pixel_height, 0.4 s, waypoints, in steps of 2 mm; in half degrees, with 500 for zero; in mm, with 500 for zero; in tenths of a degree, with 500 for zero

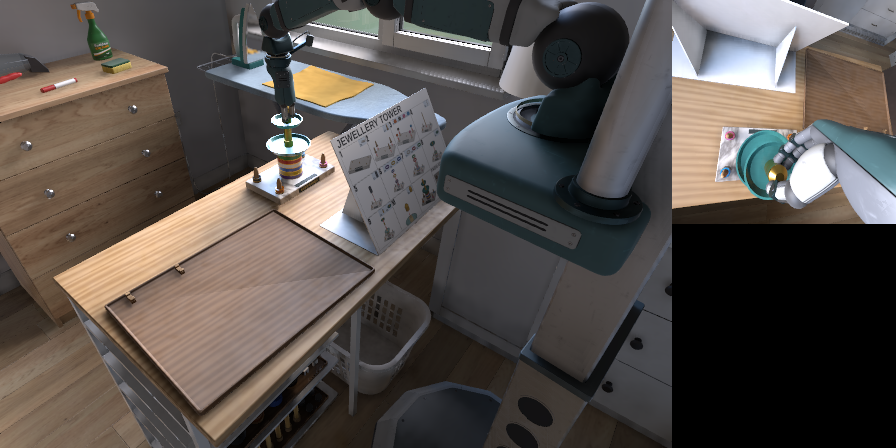R -139 480 1143, -12 79 61, 13 62 -77, 24, tips 14 28 124, 24 65 125, 6 67 125. Base. Camera 1534, 0 61 79, 100 0 0

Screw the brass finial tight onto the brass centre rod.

R284107527504601517485t503516495i499492498m500491496 B500500500
